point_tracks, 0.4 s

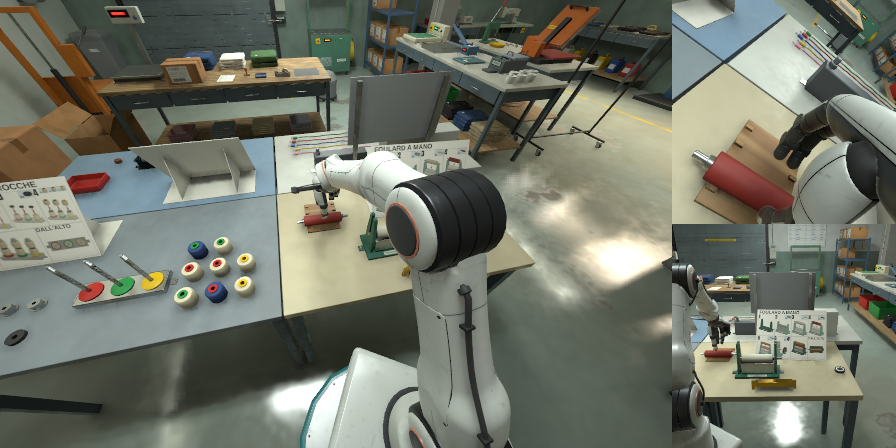R -54 -65 901, 1 67 75, -19 -73 65, 61, tips 21 26 176, 34 108 178, 9 107 178, -14 57 94, -31 55 84. Base. Camera 1542, 0 -67 -74
0: (320.0, 183.1, 0.812)
1: (323.3, 214.0, 0.875)
2: (320.2, 200.2, 0.927)
3: (0.021, 0.026, 0.176)
4: (0.034, 0.108, 0.178)
5: (0.009, 0.107, 0.178)
6: (-0.014, 0.057, 0.094)
7: (-0.031, 0.055, 0.084)
base: (0.000, 0.000, 0.000)

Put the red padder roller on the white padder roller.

0: (319.7, 187.6, 0.829)
1: (322.6, 217.7, 0.891)
2: (319.6, 204.1, 0.944)
3: (0.022, 0.025, 0.176)
6: (-0.014, 0.058, 0.094)
7: (-0.030, 0.055, 0.084)
